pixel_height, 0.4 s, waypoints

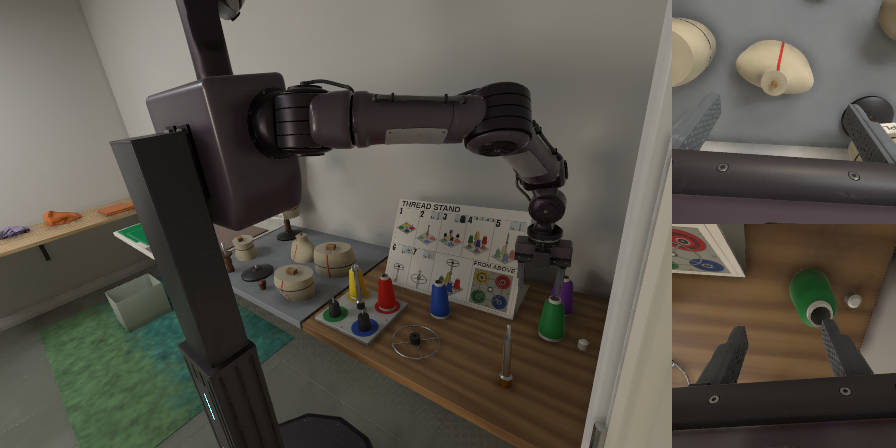R 430 502 689, -1 100 0, 85 1 -53, 66. L -273 353 1285, 0 100 0, -73 0 68, 110. Base. Camera 645, -5 37 93, 99 14 0

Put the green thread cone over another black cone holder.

R556286142500500499500 L281195292 B500500500
